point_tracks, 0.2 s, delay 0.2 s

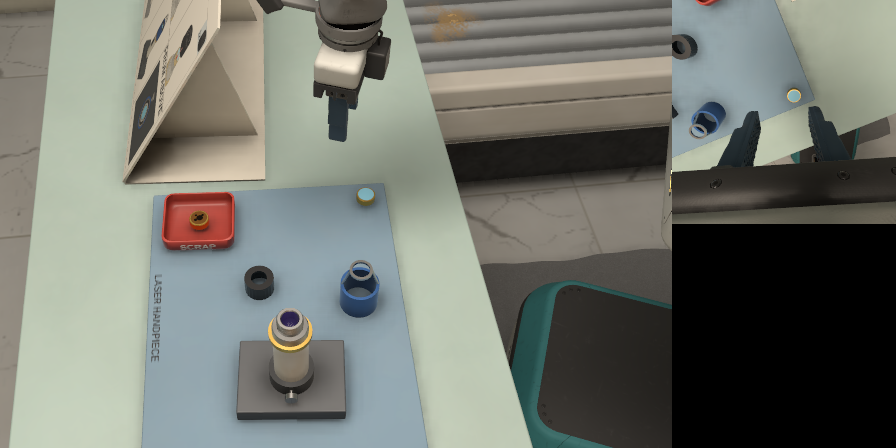R 9 -128 984, -3 61 79, 24 -76 60, 44. Camera 880, 3 -61 -79
0: (347.1, 32.7, 0.889)
1: (336.0, 132.9, 0.965)
2: (349.0, 95.2, 1.004)

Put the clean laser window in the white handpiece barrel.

0: (370.9, 92.6, 0.966)
1: (359.6, 180.7, 1.043)
2: (370.8, 143.7, 1.081)
